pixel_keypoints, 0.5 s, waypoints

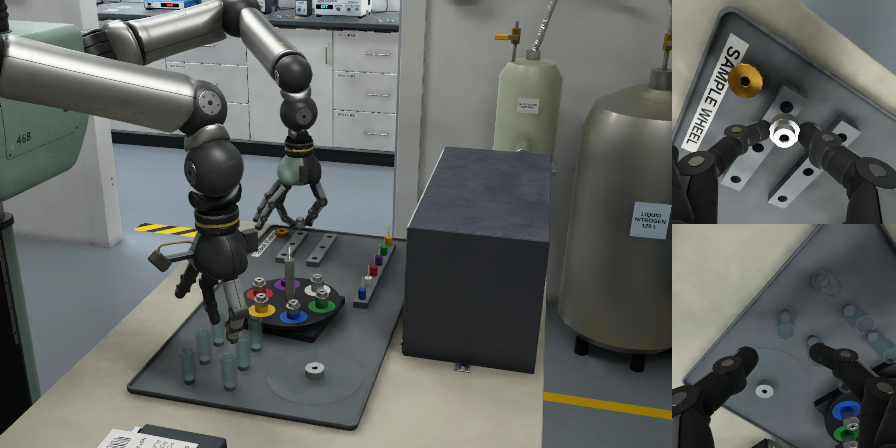R -162 140 1089, -1 92 39, -55 -33 77, 40, tips 0 -30 145, 23 101 131, 0 28 147, -23 101 131. L -77 -10 1628, -1 93 38, 98 -8 21, 18, tips 0 19 145, 23 -89 139, 0 -17 146, -23 -91 138. Base. Camera 670, 0 -92 -38

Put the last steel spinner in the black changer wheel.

R383532499397660498377632501t500500500i500501499m500500500r500501499 L461429437467512438456514440t500494498i500510505m500508497r500512507 B500500500
